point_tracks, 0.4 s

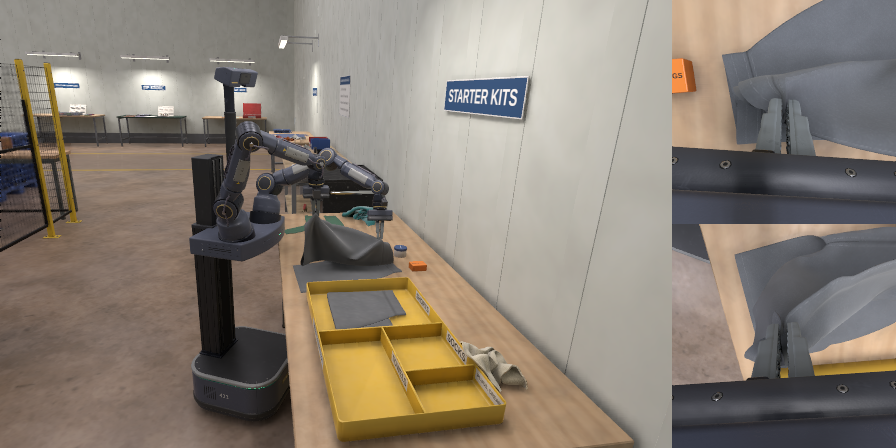R -89 -46 1822, -3 95 30, 99 -2 15, 6. L 200 57 1910, -1 100 -7, -100 -2 -4, 4. Base. Camera 1594, 2 -95 -30
0: (315.0, 185.5, 1.786)
1: (311.7, 212.6, 1.820)
2: (317.7, 212.5, 1.824)
10: (379.0, 209.3, 1.918)
11: (376.1, 235.4, 1.909)
12: (381.5, 235.5, 1.910)
base: (0.000, 0.000, 0.000)

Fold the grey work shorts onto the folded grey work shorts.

0: (315.0, 185.1, 1.790)
1: (311.6, 212.1, 1.823)
2: (317.6, 212.0, 1.827)
10: (378.8, 208.9, 1.922)
11: (376.3, 235.0, 1.912)
12: (381.1, 235.0, 1.913)
base: (0.005, -0.010, 0.000)
